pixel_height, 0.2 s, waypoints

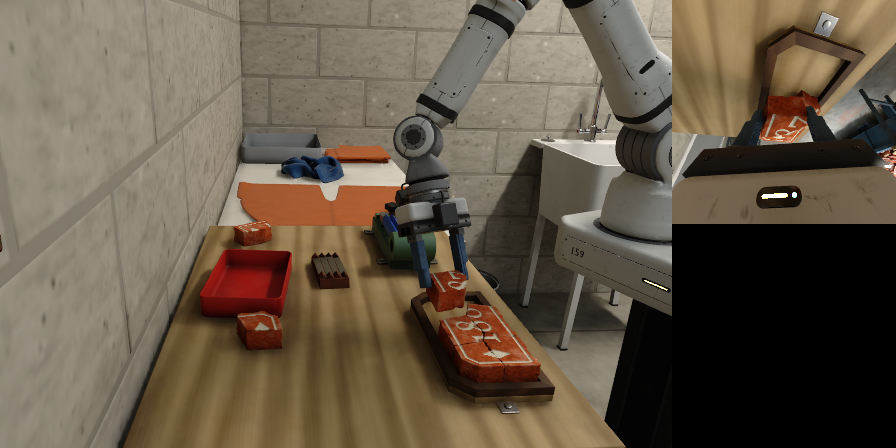R 182 348 774, 19 90 -40, 90 0 44, 61. Base. Camera 436, 1 32 95, 100 -3 0

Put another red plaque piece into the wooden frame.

R444276087500499500488
